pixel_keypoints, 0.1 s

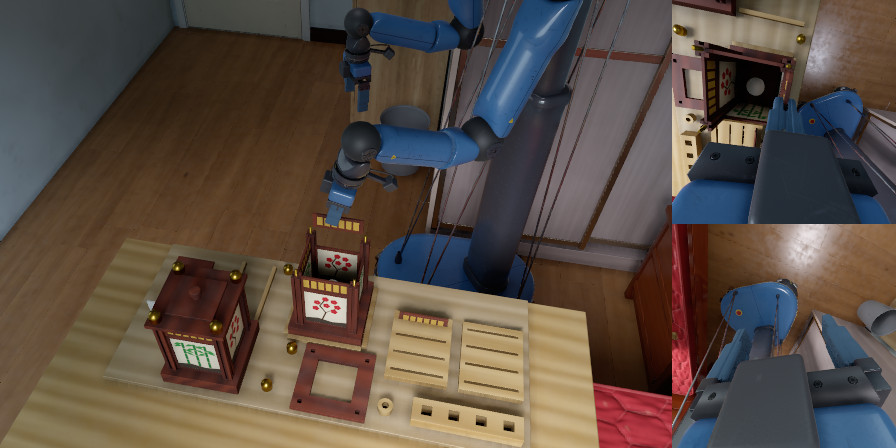R 57 -360 1665, 0 69 72, -32 -69 65, 94. L -6 -14 1266, -24 63 74, 21 -71 67, 4. Base. Camera 1940, 0 -69 -72

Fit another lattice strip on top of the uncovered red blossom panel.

R520253500 L510435502497487500495496503 B500500500
